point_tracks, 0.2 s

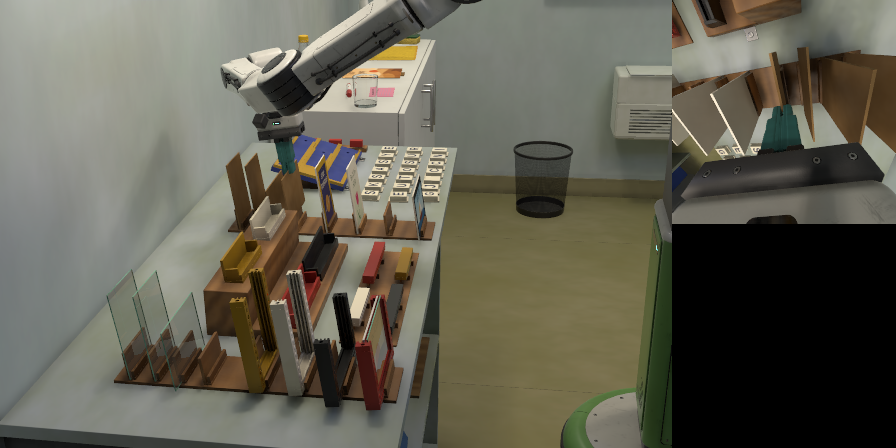R -104 -125 2071, 17 92 34, -97 10 23, 2. Base. Camera 778, -3 -93 -37
0: (277.2, 113.6, 2.030)
1: (292.5, 165.6, 2.068)
2: (282.9, 166.7, 2.073)
base: (0.000, 0.000, 0.000)

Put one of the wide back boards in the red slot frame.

0: (274.7, 96.7, 1.999)
1: (290.6, 149.7, 2.037)
2: (280.3, 151.0, 2.042)
